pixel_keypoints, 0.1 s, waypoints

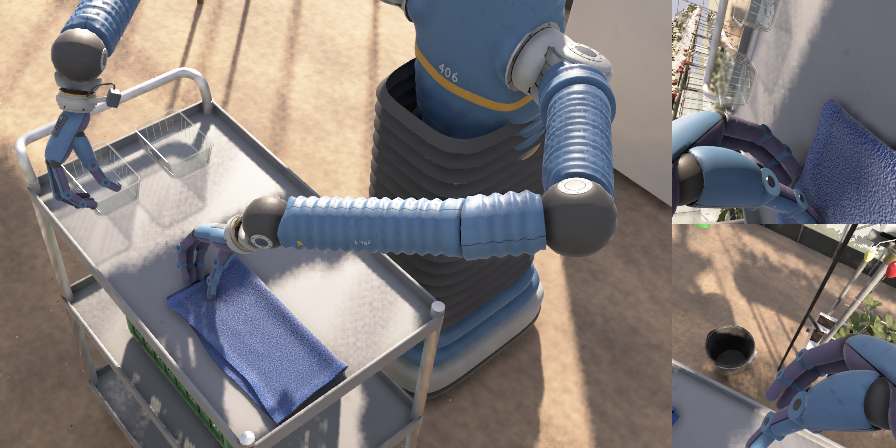R -402 -55 1486, 39 72 57, -77 59 -23, 34, tips 15 18 144, 23 66 142, 6 67 142, -10 67 137. L -237 107 1568, -36 80 48, 63 59 -51, 35, tips 14 -16 144, 23 -67 142, 6 -67 142, -11 -67 137. Camera 2099, 4 -68 -73

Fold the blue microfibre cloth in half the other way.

R228369501280437500254464500t500499500i500500500m500499500r500500500 L389511501378602502362576501t500500500i500500500m500500500r500500500
